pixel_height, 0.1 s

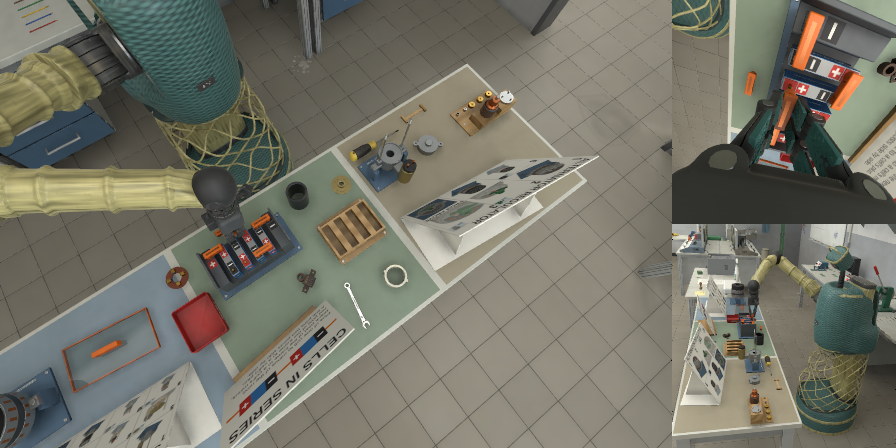R -266 810 237, -13 99 -9, 58 1 -81, 15. Base. Camera 960, 1 95 30, 100 -1 0

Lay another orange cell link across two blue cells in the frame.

R233232137499501500485 B500500500
